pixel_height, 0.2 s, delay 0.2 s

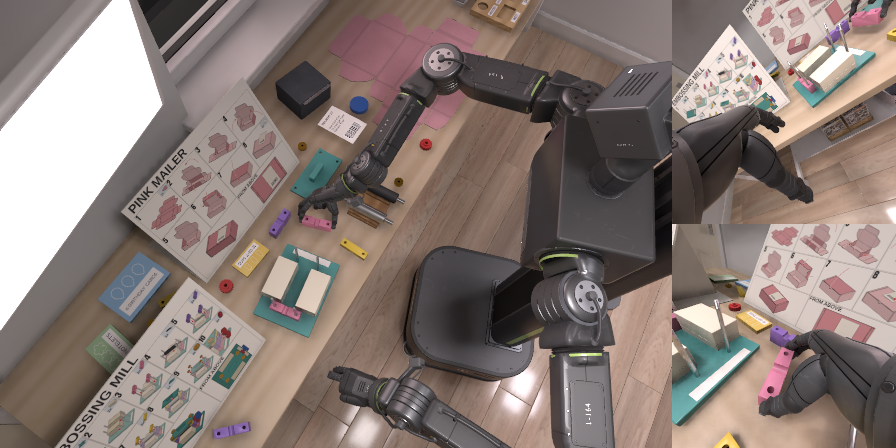R -21 1130 476, -13 85 -50, -97 0 25, 71, tips 13 0 104, 20 83 105, 5 83 105, -9 34 48, -18 34 43. L 65 1046 75, 0 100 0, 93 0 -37, 81, tips 13 10 103, 20 -88 104, 6 -89 105, -9 -34 56, -18 -33 50. Base. Camera 1178, 2 92 38, 100 -2 0

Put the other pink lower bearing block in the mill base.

R310236134500512500485t501524499i499486501m500488500r500501499l500500500 L355382132t500500500i500501500m500500500l500500499 B500500500
